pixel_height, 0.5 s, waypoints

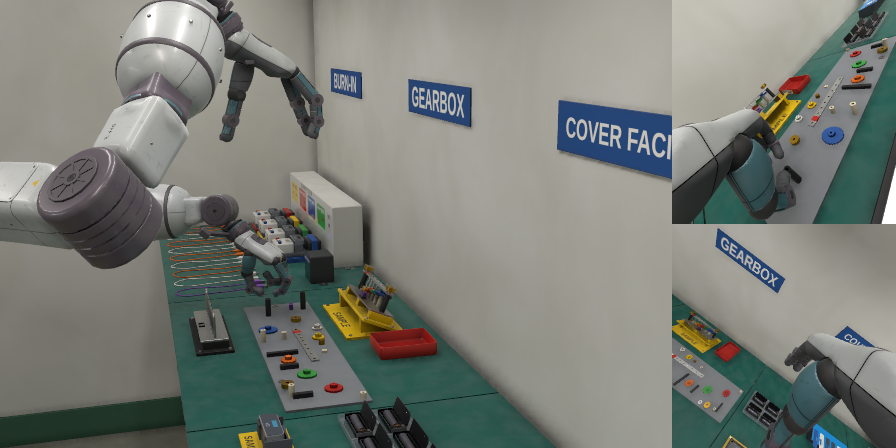R -116 151 1408, 0 100 0, 94 0 34, 119, tips 21 -14 152, 30 130 154, 6 130 155. L -182 634 2017, 8 100 -3, -94 9 32, 11, tips 24 -36 133, 26 -80 135, 8 -54 93. Base. Camera 691, -1 22 98, 100 2 0

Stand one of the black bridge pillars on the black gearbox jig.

R268128540 L269308024500500500501t500500500i500500500m501500500 B500500500
